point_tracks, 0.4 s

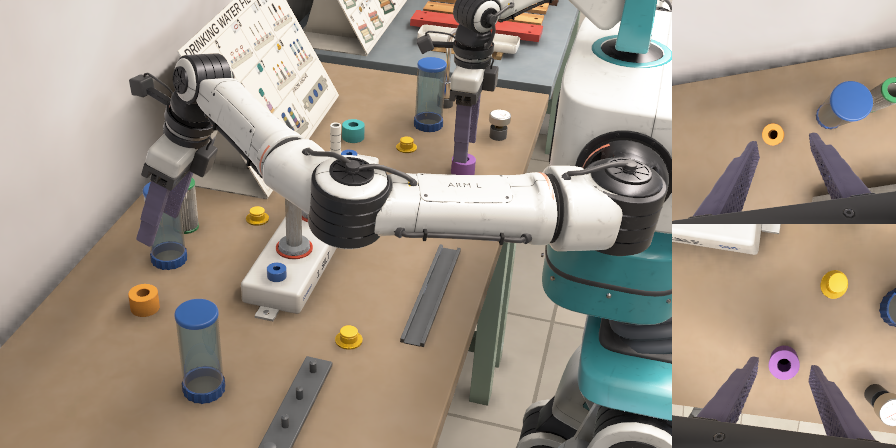R 236 -143 1796, 0 83 56, 31 -54 79, 67. L -256 -4 1426, -33 71 62, 33 -53 78, 66. Base. Camera 1807, 0 -83 -56
0: (469.1, 85.0, 1.728)
1: (459.0, 156.0, 1.762)
2: (468.9, 133.5, 1.830)
10: (177.4, 158.2, 1.352)
11: (172.2, 205.1, 1.460)
12: (143.9, 236.5, 1.392)
base: (0.000, 0.000, 0.000)

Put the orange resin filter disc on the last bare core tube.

10: (158.6, 209.4, 1.381)
11: (152.2, 250.9, 1.489)
12: (124.6, 284.0, 1.421)
